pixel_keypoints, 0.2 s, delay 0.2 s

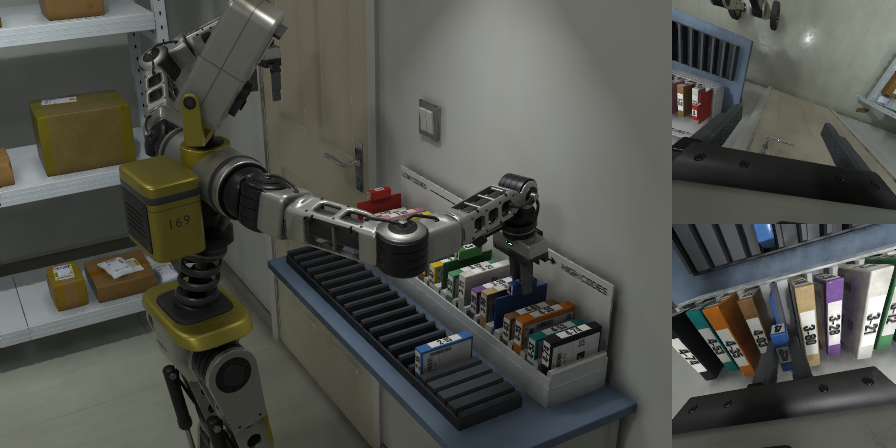R 369 121 1589, 16 87 47, -45 -36 82, 17. L -185 -346 2086, 3 91 41, -56 -33 76, 110. Base. Camera 941, -3 -91 -41

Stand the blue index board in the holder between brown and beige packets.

R680513500687594505680588496 L425232500 B500500500
